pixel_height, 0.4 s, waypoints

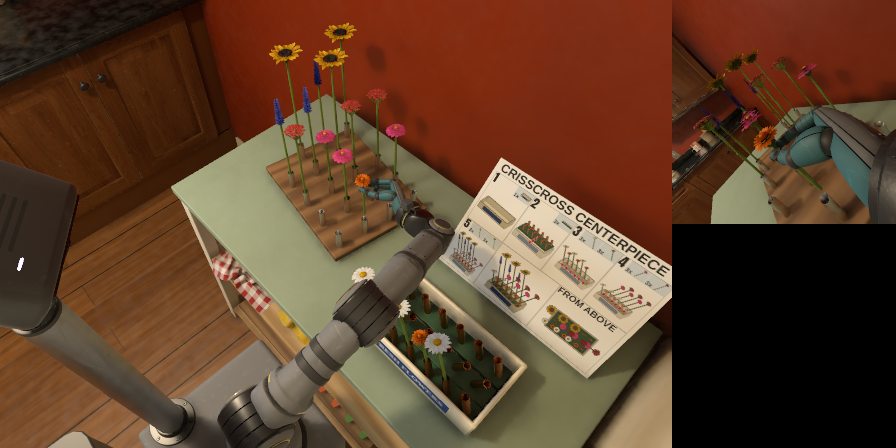R 61 838 706, -95 14 29, 31 8 95, 0, tips 13 33 105, 14 47 105, 5 37 57. Base. Camera 1017, -1 81 58, 100 1 0

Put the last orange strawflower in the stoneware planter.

R399218224500527490501t500504499i501496499m500500500 B500500500
